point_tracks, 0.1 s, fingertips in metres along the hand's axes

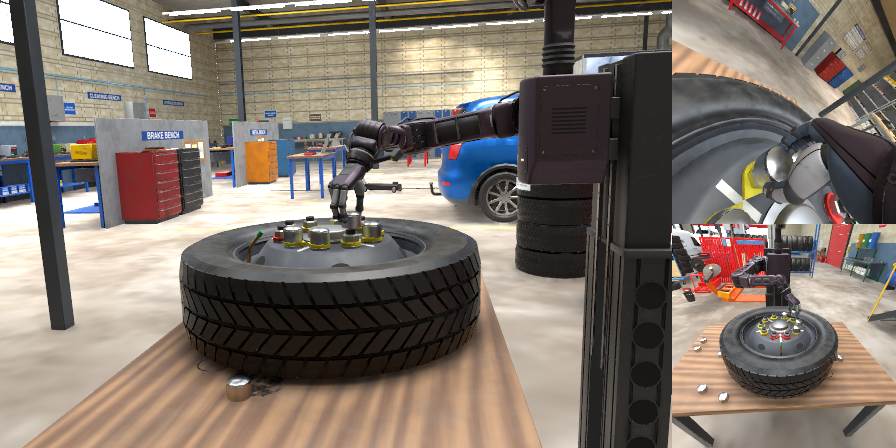R 31 -18 1203, 4 98 17, -68 15 -72, 38, tips 13 13 104, 21 64 105, 6 63 105, -8 36 47, -18 35 43. Base. Camera 463, -3 -98 -17
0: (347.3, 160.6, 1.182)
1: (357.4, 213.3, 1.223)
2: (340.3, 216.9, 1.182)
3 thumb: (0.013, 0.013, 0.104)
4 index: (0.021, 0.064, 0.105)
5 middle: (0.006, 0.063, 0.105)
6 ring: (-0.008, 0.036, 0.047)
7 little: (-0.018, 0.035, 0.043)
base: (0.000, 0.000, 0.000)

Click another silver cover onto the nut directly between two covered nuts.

0: (347.1, 162.4, 1.183)
1: (355.0, 215.4, 1.219)
2: (342.5, 218.1, 1.189)
3 thumb: (0.015, 0.034, 0.099)
4 index: (0.019, 0.052, 0.103)
5 middle: (0.005, 0.053, 0.102)
